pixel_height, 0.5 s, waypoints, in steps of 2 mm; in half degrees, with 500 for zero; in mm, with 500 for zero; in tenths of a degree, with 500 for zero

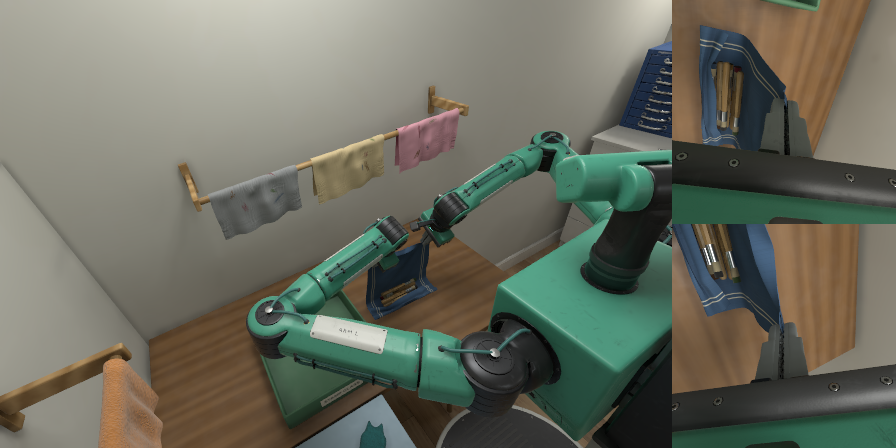R 202 747 857, -23 88 41, -41 -47 78, 2. L 24 736 764, -22 88 42, -40 -48 78, 2. Base. Camera 1730, -8 60 80, 99 13 0

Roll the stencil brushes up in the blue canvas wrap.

R426240493500500499501 L374262500499500499501 B500500500
